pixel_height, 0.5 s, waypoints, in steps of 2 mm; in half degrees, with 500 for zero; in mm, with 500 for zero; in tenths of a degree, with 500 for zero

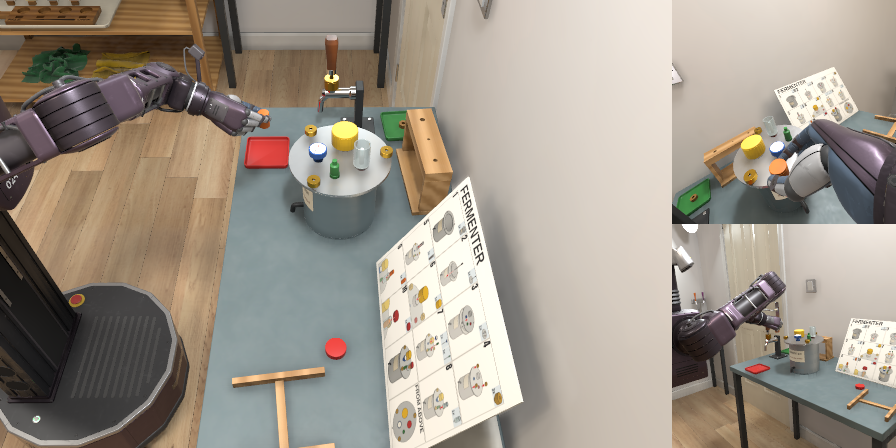R -143 705 885, 62 57 54, 65 0 -76, 10, tips 13 24 104, 13 54 105, 6 38 54, -9 35 48, -18 34 44. Base. Camera 1722, 1 76 65, 100 -1 0

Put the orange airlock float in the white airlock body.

R260108516500500500490t500507499i501493498m500500500r500500500l500500500
